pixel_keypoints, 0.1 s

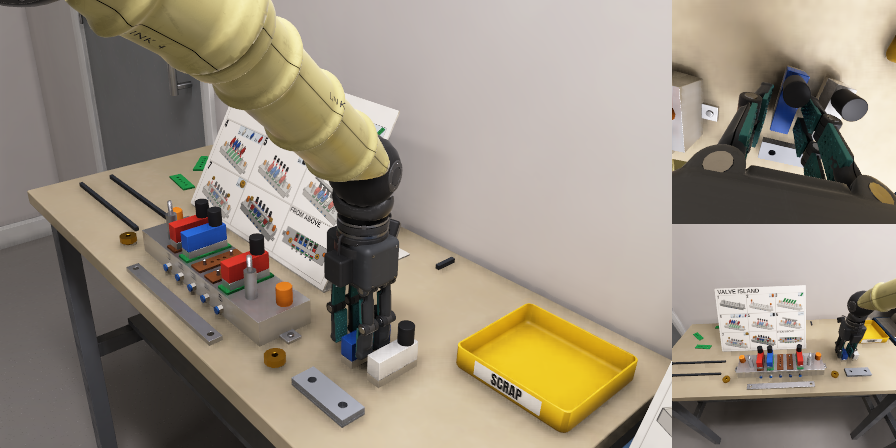R 32 142 892, 0 89 45, 64 35 -68, 36. Camera 570, 0 -89 -45

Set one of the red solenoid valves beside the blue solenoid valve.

R525533495509638496538667496
